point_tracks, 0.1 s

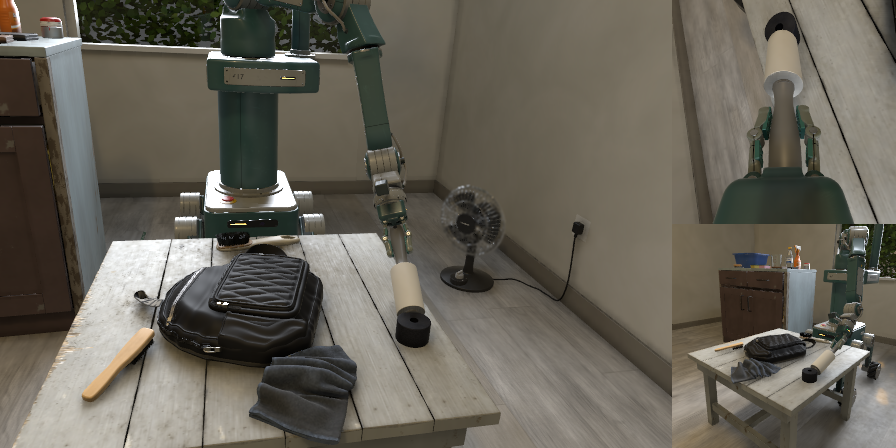R 128 51 1029, 13 90 -41, -96 21 16, 27. Base. Camera 942, 5 -93 -37
0: (388.1, 196.0, 1.078)
1: (410.0, 246.1, 1.025)
2: (387.2, 250.9, 1.033)
base: (0.000, 0.000, 0.000)

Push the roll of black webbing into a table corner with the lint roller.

0: (387.9, 199.7, 1.053)
1: (404.8, 252.4, 1.003)
2: (394.7, 254.7, 1.006)
